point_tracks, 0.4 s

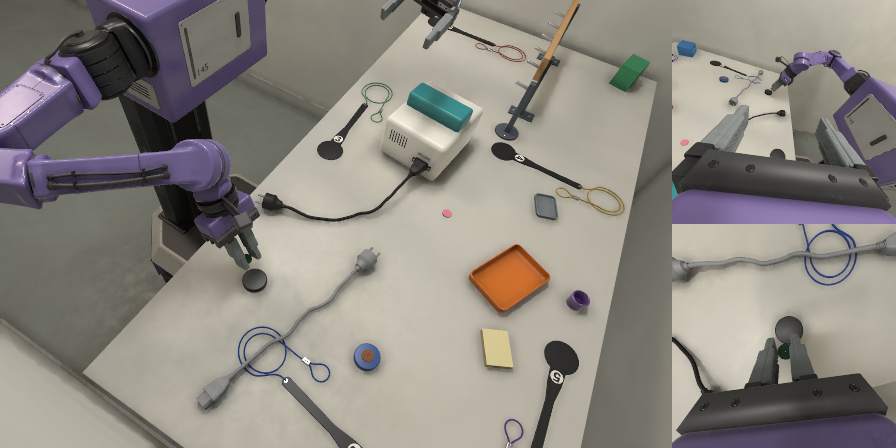R -166 62 813, 23 75 62, -64 60 -49, 20. L 140 -387 842, -63 75 -21, -78 -61 14, 94. Base. Camera 1572, 9 -57 -82
0: (221.4, 206.7, 0.738)
1: (254.4, 249.2, 0.823)
2: (238.6, 262.9, 0.803)
10: (442.4, -14.7, 0.866)
11: (383.5, 8.5, 0.850)
12: (430.3, 40.6, 0.833)
base: (0.000, 0.000, 0.000)

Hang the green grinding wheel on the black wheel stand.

0: (214.5, 209.0, 0.741)
1: (246.1, 252.8, 0.823)
2: (233.8, 263.2, 0.808)
10: (442.4, -14.6, 0.866)
11: (383.6, 8.6, 0.850)
12: (430.4, 40.7, 0.833)
